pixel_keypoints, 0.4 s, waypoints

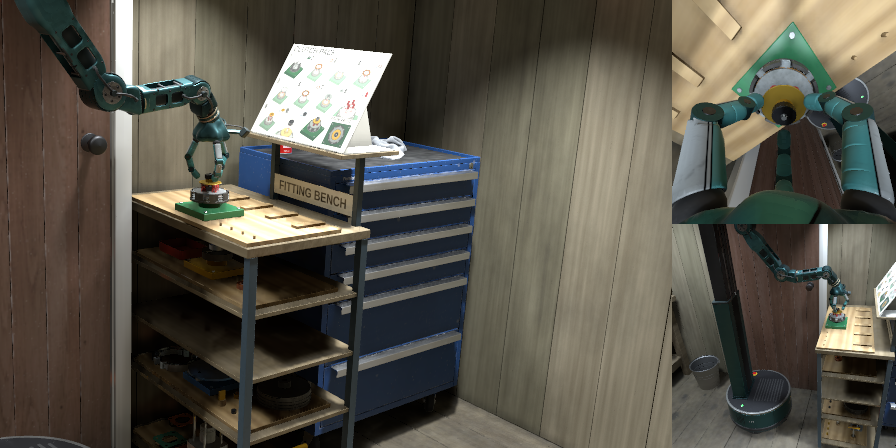R -344 -137 2279, -6 97 24, -51 17 -84, 54, tips 0 -36 153, 31 18 152, -31 18 152. Base. Camera 1395, 6 -97 -24

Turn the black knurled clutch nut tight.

R354331471375383482361400489t500500500i500500500m500501500 B500500500
